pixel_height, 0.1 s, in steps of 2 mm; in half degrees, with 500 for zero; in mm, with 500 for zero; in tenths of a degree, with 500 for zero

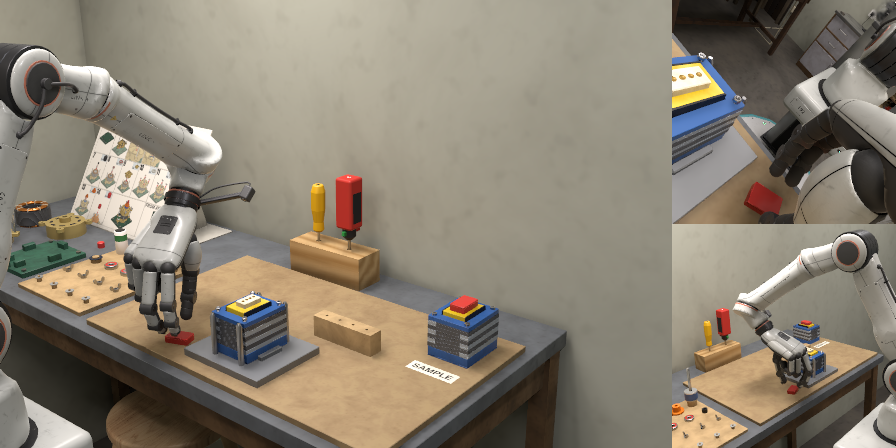R -294 638 1341, -1 100 -2, -34 -2 -94, 41, tips 21 35 177, 34 97 179, 9 98 178, -14 58 93, -30 55 85. Base. Camera 1496, -1 33 94, 100 2 0

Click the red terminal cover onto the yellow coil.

R176321424500500500499t500500500i500500500m500500500r500500500l500500500 B500500500
